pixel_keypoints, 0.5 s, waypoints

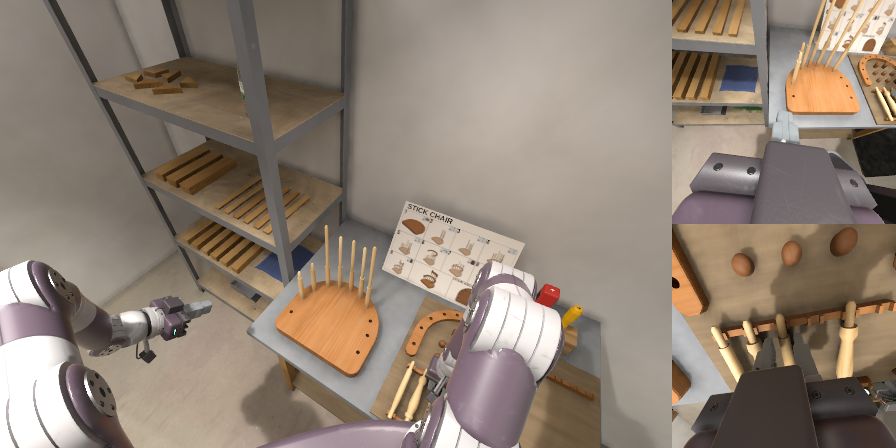R 296 477 876, 0 72 69, 85 37 -38, 28. L -341 218 789, 53 -1 85, 75 48 -46, 0. Base. Camera 1774, 0 -73 -69

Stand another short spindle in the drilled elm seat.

R608724515591739514607753514 L323642501373627498367617503 B500500500
